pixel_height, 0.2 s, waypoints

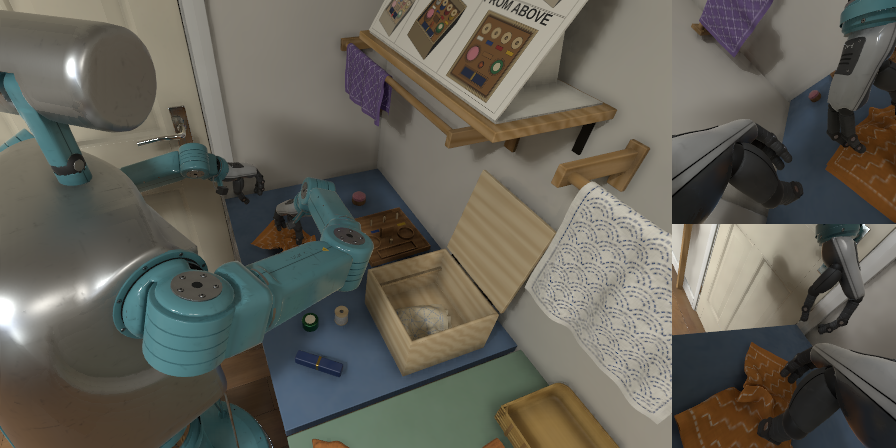R -117 767 818, 0 100 0, -68 0 73, 66, tips 15 9 125, 21 89 126, 4 90 125. L -228 702 907, 12 98 13, -65 18 -74, 29, tips 15 -25 124, 21 -69 125, 4 -69 125. Base. Camera 807, 1 67 75, 100 -2 0

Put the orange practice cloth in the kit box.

R288236028500496500499t500497500i500499500m500499501 L251194104500500500501t500500500i500500500m500500500 B500500500
